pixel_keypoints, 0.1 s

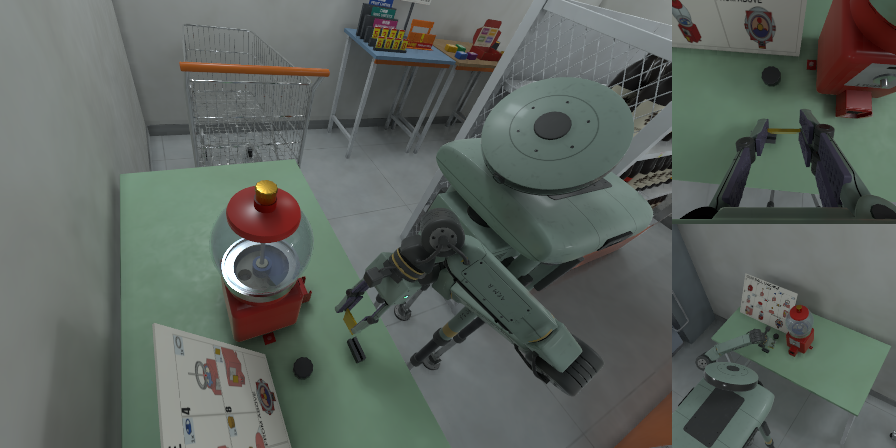R 36 186 611, -58 70 41, -48 -70 53, 39. Base. Camera 1462, 21 -67 -72

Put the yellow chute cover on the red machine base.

R536547532508618537495589528 B500500500
